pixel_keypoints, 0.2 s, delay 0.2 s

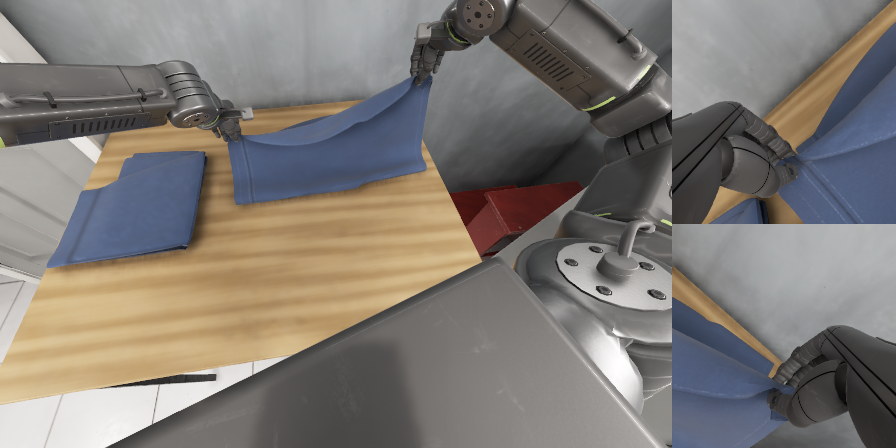R 168 -296 506, -1 44 90, -16 -89 43, 2, tips 13 34 103, 18 49 104, 3 50 104, -10 46 103, -23 47 92. L -225 -195 560, -1 44 90, 16 89 -43, 0, tips 13 -39 103, 17 -50 107, 4 -47 106, -11 -41 102, -24 -42 92. Base. Camera 482, 0 -52 -86

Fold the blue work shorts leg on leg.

R605174496582285499580278494t500509497i500494498m500498499r500501500l500500500 L377296496400375497400365497t502490496i499513495m500506497r500499500l500500500 B534492501
